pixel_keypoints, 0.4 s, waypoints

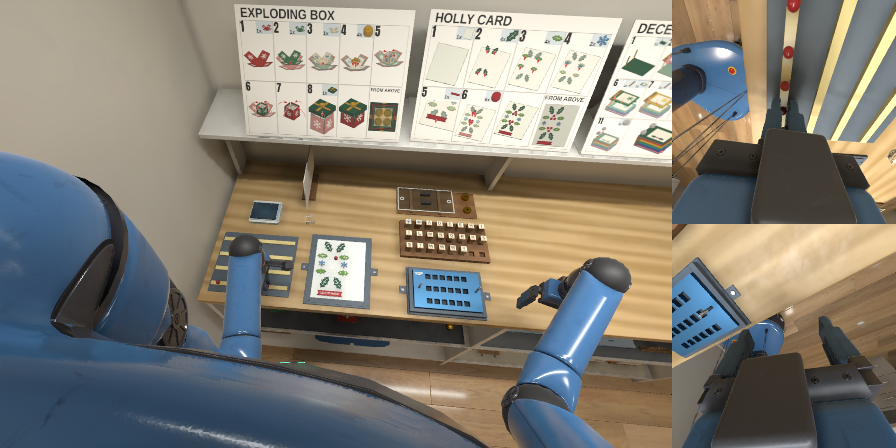R 529 221 808, 0 53 85, 92 33 -21, 94. L -216 180 943, 0 53 85, 18 -83 52, 11. Base. Head 23 58. Camera 919, 0 -53 -85

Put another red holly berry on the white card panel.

R733603500 L427552487435573486433583491 B500500500
